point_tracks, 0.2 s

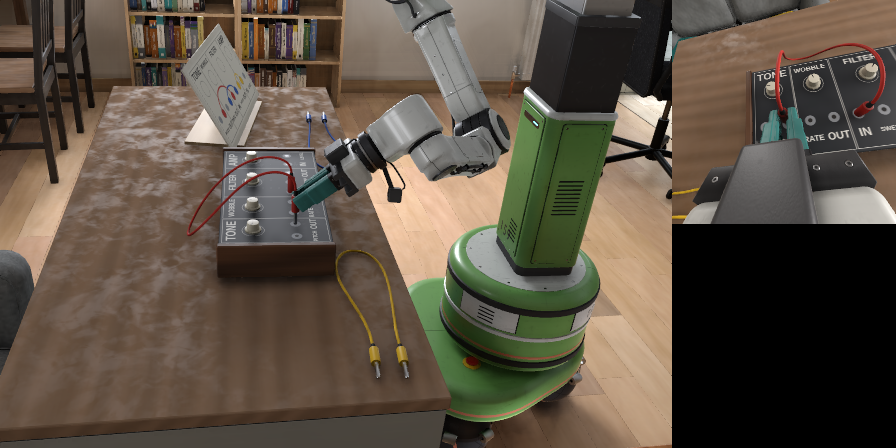R -57 -43 1152, -81 55 21, -12 -51 85, 13. Base. Camera 655, 6 -86 -50
0: (359.3, 157.9, 1.127)
1: (302.1, 202.4, 1.138)
2: (300.6, 193.3, 1.166)
base: (0.000, 0.000, 0.000)

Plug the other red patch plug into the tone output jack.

0: (359.3, 157.9, 1.127)
1: (301.8, 200.6, 1.143)
2: (300.9, 195.1, 1.160)
